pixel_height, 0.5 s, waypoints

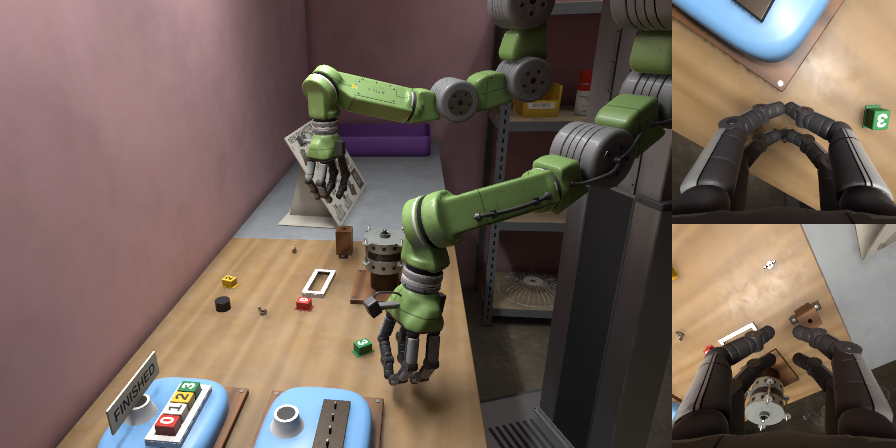R -32 389 1167, 0 100 0, 64 0 77, 19, tips 19 -17 146, 18 18 146, -18 18 147, -18 -18 147. L 85 519 654, -18 98 -9, -42 1 91, 0, tips 18 7 146, 18 -6 146, -18 -10 147, -18 10 146. Base. Camera 563, -1 37 93, 100 4 0

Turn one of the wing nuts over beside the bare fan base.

R327193175500500500501t500500500i500501500m500500500r500500500 L404367052483482534500t500498499i500503499m500506498r500495498 B500500500
